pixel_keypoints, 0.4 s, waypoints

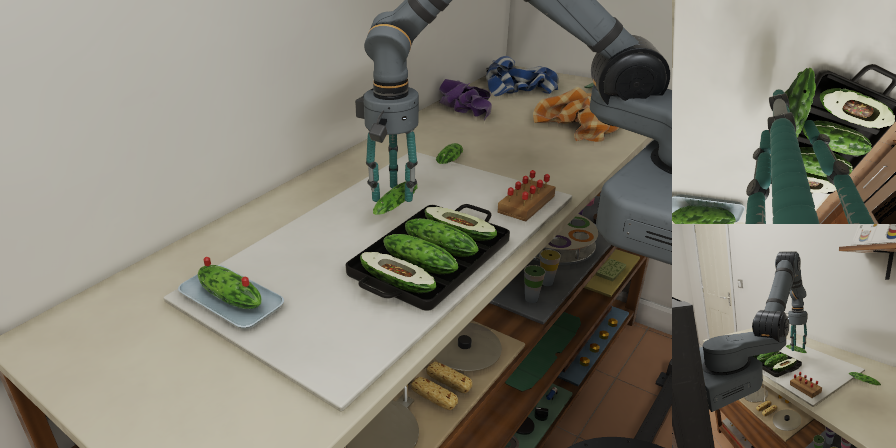R 112 -67 1246, 6 85 52, 92 -25 30, 57. Base. Camera 671, -6 -86 -51

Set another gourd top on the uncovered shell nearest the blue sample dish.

R556372460539460473576458450
